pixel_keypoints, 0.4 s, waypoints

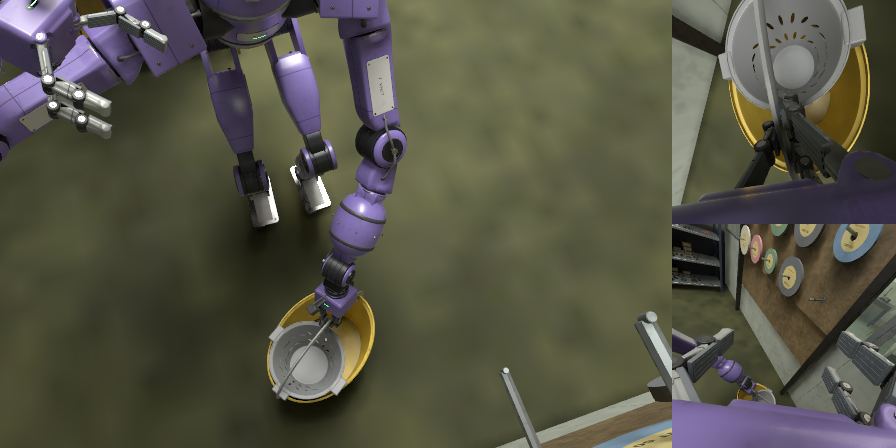R -252 -182 684, 87 46 17, -34 82 -47, 128. L -9 283 1526, -6 68 73, -78 -49 38, 2. Camera 1872, 0 -37 -93

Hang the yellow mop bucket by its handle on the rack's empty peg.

R215215500332231500273350500 L498607485494642485498646487
